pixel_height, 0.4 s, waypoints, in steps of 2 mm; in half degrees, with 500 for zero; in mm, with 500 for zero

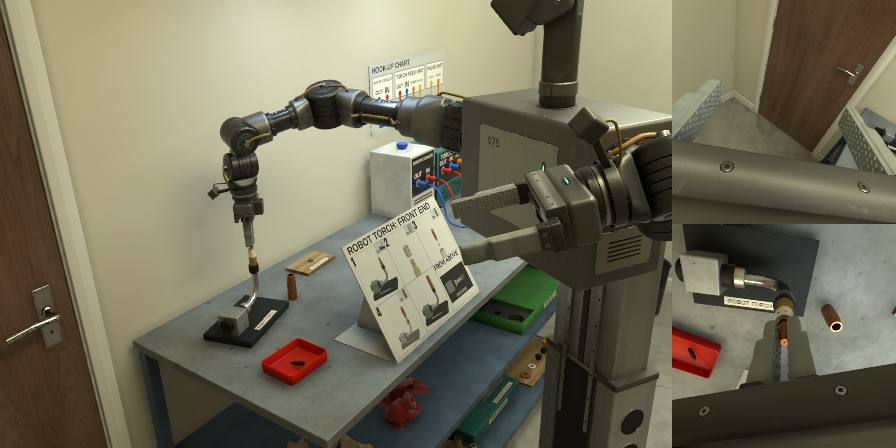R -263 620 1478, 0 100 0, 0 0 100, 8. L 126 250 599, -96 25 11, 11 -1 99, 110. Camera 1688, -2 37 93, 100 6 0

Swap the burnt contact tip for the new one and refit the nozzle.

R250240534500619500492 L467228719500500500500
